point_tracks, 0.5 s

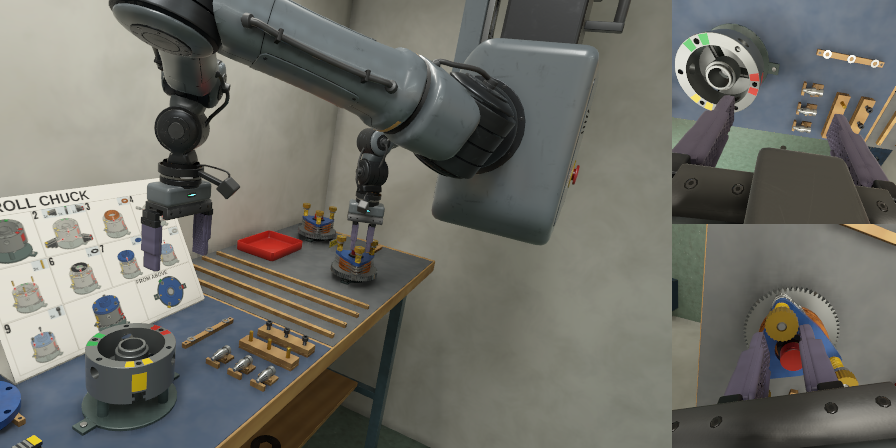R 68 60 1304, -14 95 28, -99 -14 -2, 31. L -265 50 785, -14 95 28, 48 -18 86, 94. Base. Camera 1376, 14 -95 -28
0: (366.1, 203.0, 1.271)
1: (368.5, 245.9, 1.304)
2: (350.2, 243.4, 1.303)
10: (179.6, 182.9, 0.751)
11: (201.1, 245.3, 0.834)
12: (148.5, 261.7, 0.736)
base: (0.000, 0.000, 0.000)

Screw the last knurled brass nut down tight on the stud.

0: (368.6, 206.7, 1.233)
1: (370.8, 250.0, 1.273)
2: (352.5, 248.9, 1.261)
10: (179.1, 182.6, 0.750)
11: (200.6, 245.1, 0.832)
12: (147.8, 261.4, 0.734)
